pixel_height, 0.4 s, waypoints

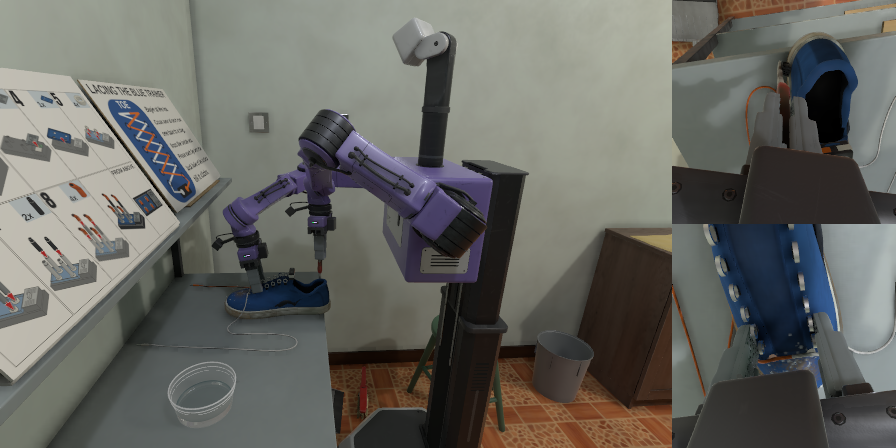R -211 484 912, 17 98 1, 8 0 -100, 48. L -37 421 982, 3 99 -10, -22 -10 -97, 9. Base. Camera 567, 1 31 95, 100 -2 0

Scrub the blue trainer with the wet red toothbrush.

R257284078500499500489 L304254143501486524491 B500500500
